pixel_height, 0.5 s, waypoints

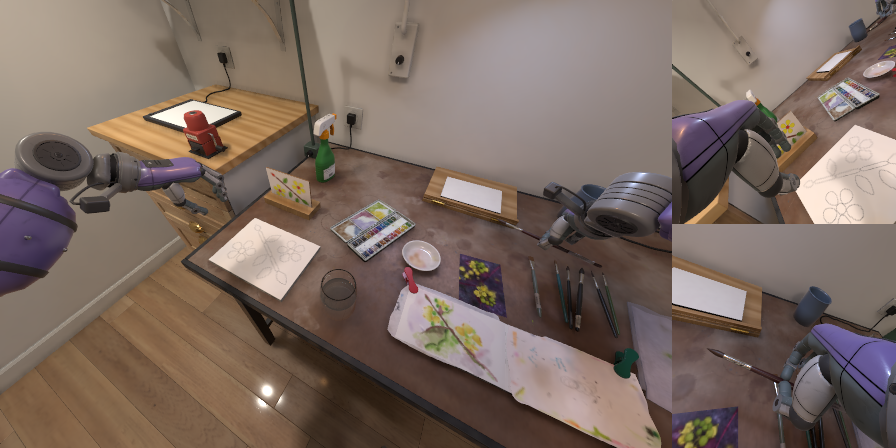R 471 410 331, -9 99 6, 79 3 61, 0, tips 18 38 106, 20 54 108, 6 45 63, -10 43 56. L -272 333 382, 20 96 20, -69 28 -67, 32, tips 15 -23 124, 21 -70 126, 4 -70 125, -13 -71 122. Base. Camera 522, 0 72 69, 100 0 0

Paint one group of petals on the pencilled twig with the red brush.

R540243120500484501500t502512494i502489492m500500500r500500500 L211202190t500500500m500500500r500500500 B500500500
